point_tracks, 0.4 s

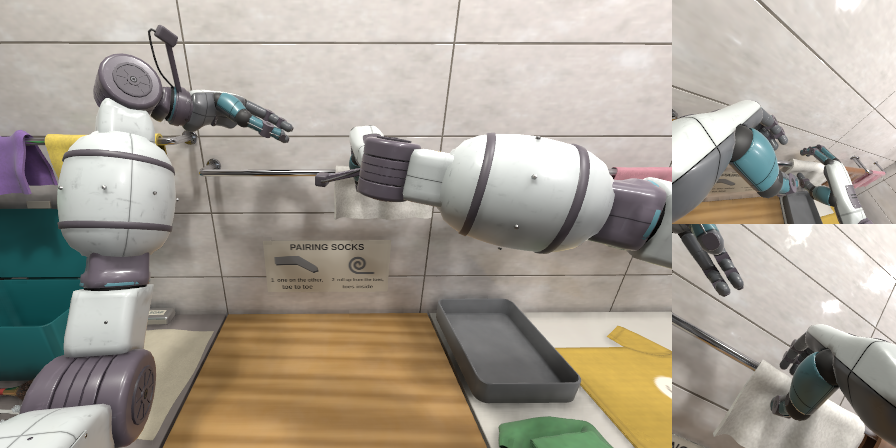R 55 -120 686, 0 32 95, 0 -95 32, 52, tips 21 22 153, 30 94 155, 5 94 154. L -113 -186 604, 91 38 16, 0 38 -93, 56, tips 21 -19 153, 30 -96 155, 6 -96 154. Base. Head 0 22. Camera 1449, 0 -93 -37
0: (363.9, 139.6, 0.572)
1: (359.4, 184.4, 0.675)
2: (358.7, 156.3, 0.698)
3: (0.021, 0.022, 0.153)
4: (0.030, 0.094, 0.155)
5: (0.005, 0.094, 0.154)
10: (220.2, 104.0, 0.585)
11: (275.1, 132.2, 0.568)
12: (281.6, 128.6, 0.639)
13: (0.021, -0.019, 0.153)
14: (0.030, -0.096, 0.155)
15: (0.006, -0.096, 0.154)
base: (0.000, 0.000, 0.000)
head: (0.000, 0.383)

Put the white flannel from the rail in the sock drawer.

0: (363.8, 140.3, 0.574)
1: (359.3, 184.8, 0.677)
2: (358.6, 156.7, 0.699)
10: (220.2, 104.1, 0.585)
11: (275.0, 132.2, 0.568)
12: (281.6, 128.6, 0.639)
13: (0.022, -0.019, 0.153)
15: (0.006, -0.097, 0.154)
base: (0.000, 0.000, 0.001)
head: (0.000, 0.386)
